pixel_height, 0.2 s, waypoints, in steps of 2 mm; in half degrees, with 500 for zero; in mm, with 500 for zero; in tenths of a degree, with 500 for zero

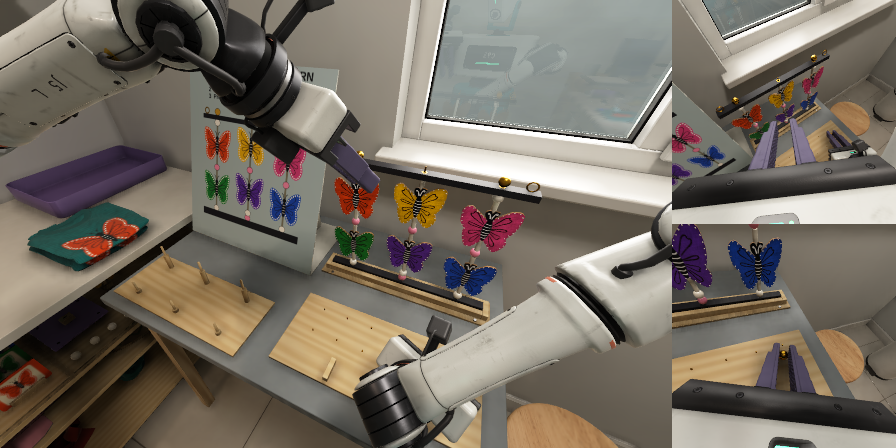R 203 496 239, 57 66 48, 64 0 -77, 16. L 35 180 346, 55 72 43, 62 0 -79, 23. Base. Camera 1252, 0 60 80, 100 0 0

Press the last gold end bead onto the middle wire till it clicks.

R449365377509493490484 L360177536 B500500500
